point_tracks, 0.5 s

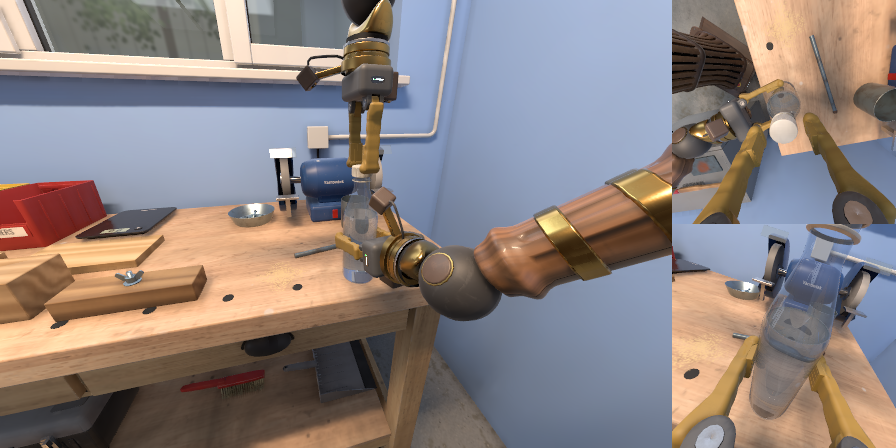R 45 26 415, -36 -15 92, 93 -16 34, 59. L 42 -103 364, 1 92 39, -26 -37 89, 48. Camera 271, -1 -92 -39
0: (399.9, 255.4, 0.305)
1: (339.6, 240.8, 0.402)
2: (377.5, 233.3, 0.429)
10: (364.4, 72.0, 0.317)
11: (354.0, 157.1, 0.394)
12: (369.5, 162.1, 0.334)

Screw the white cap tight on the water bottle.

0: (400.0, 255.2, 0.305)
1: (340.8, 240.5, 0.403)
2: (376.6, 233.4, 0.428)
10: (364.3, 80.2, 0.321)
11: (354.1, 162.8, 0.398)
12: (369.4, 169.0, 0.338)
